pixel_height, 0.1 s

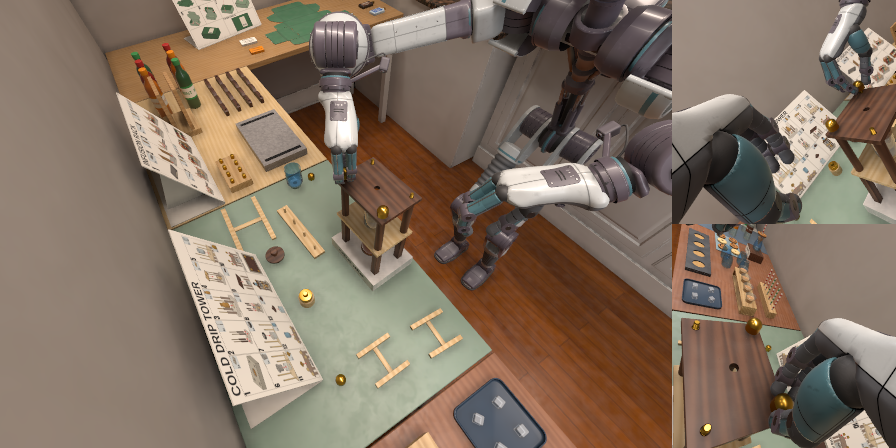R 1 525 522, 0 100 -2, -7 -2 -100, 16, tips 22 38 153, 34 74 155, 9 75 154. L 239 467 320, -34 94 -1, 94 34 1, 36, tips 21 -30 153, 34 -86 155, 9 -86 154. Base. Camera 861, -3 82 58, 100 4 0

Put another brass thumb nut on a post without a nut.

R345168339500500500486t501516495i499493498m499492497 L480224394500500500501t500500500i499499500 B500500500
